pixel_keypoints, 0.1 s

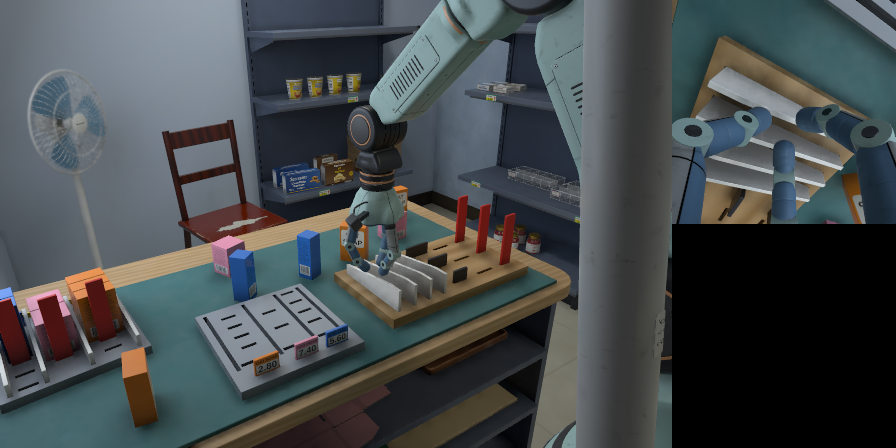R 74 73 893, 3 92 38, -52 -31 79, 22, tips 0 -19 146, 16 10 146, -16 9 146. Base. Camera 1378, -3 -92 -40

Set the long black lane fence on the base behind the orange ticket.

R552452547558547546545535545t500499500i500500500m500500500 B500500500
